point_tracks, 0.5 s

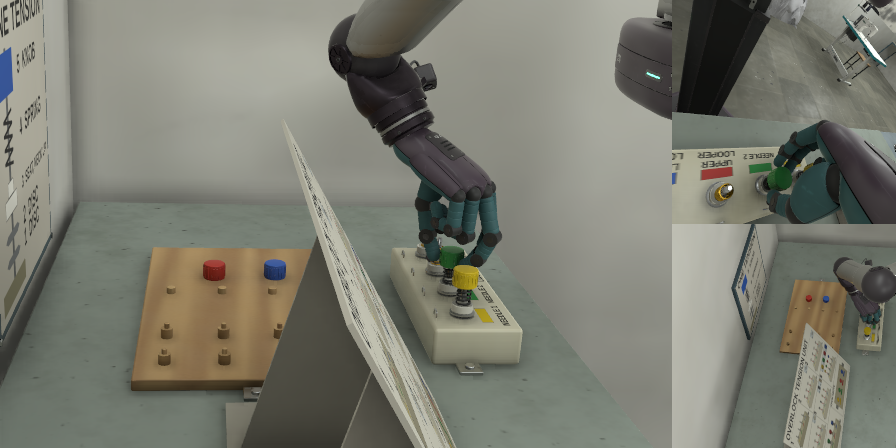R 125 31 1066, -5 95 31, 87 20 -45, 26, tips 15 26 124, 24 67 125, 7 67 125, -10 40 66, -22 39 59. Base. Camera 423, 5 -95 -30
0: (461.5, 143.6, 1.030)
1: (431.8, 247.9, 1.077)
2: (470.9, 256.7, 1.056)
3: (0.015, 0.026, 0.124)
4: (0.024, 0.067, 0.125)
5: (0.007, 0.067, 0.125)
6: (-0.010, 0.040, 0.066)
7: (-0.022, 0.039, 0.059)
base: (0.000, 0.000, 0.000)

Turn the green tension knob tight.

0: (461.4, 143.4, 1.029)
1: (435.7, 248.6, 1.074)
2: (467.3, 255.6, 1.058)
3: (0.015, 0.031, 0.124)
4: (0.024, 0.063, 0.125)
5: (0.007, 0.062, 0.125)
6: (-0.010, 0.040, 0.065)
7: (-0.021, 0.039, 0.059)
